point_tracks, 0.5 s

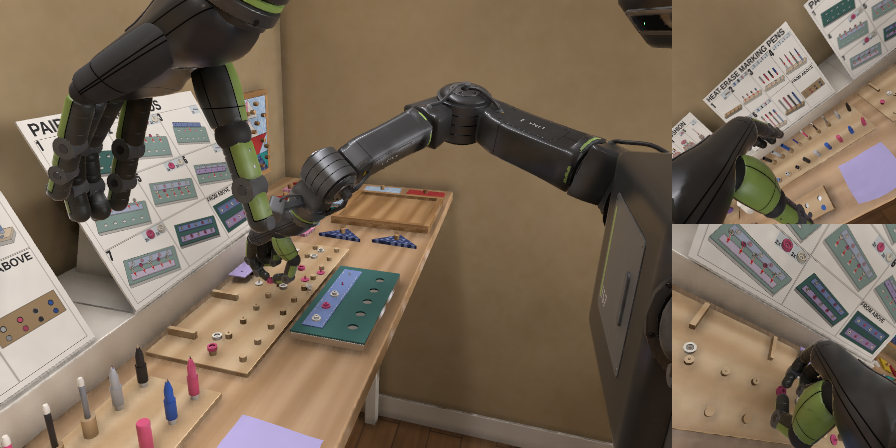R -106 97 867, 0 94 34, -84 -19 51, 2, tips 18 34 106, 18 57 108, 7 44 66, -10 41 59, -22 41 53. L -104 -13 351, 1 94 34, 94 11 -31, 96, tips 15 12 123, 21 -106 124, 4 -106 125, -13 -107 122, -28 -104 102. Base. Camera 435, 0 -94 -34
0: (267.8, 213.3, 0.825)
1: (276.3, 283.3, 0.861)
2: (266.1, 280.1, 0.872)
3: (0.018, 0.034, 0.106)
4: (0.018, 0.057, 0.108)
5: (0.007, 0.044, 0.066)
6: (-0.010, 0.041, 0.059)
7: (-0.022, 0.041, 0.053)
10: (158.3, 11.7, 0.310)
11: (257.3, 213.1, 0.333)
12: (110.2, 196.1, 0.369)
13: (0.015, 0.012, 0.123)
14: (0.021, -0.106, 0.124)
15: (0.004, -0.106, 0.125)
16: (-0.013, -0.107, 0.122)
17: (-0.028, -0.104, 0.102)
base: (0.000, 0.000, 0.000)

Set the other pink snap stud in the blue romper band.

0: (309.4, 205.9, 0.853)
1: (315.9, 274.0, 0.889)
2: (306.8, 271.0, 0.900)
3: (0.018, 0.037, 0.105)
4: (0.019, 0.053, 0.107)
6: (-0.011, 0.041, 0.059)
7: (-0.021, 0.040, 0.054)
10: (158.4, 11.6, 0.310)
11: (257.3, 212.9, 0.333)
12: (110.3, 195.9, 0.370)
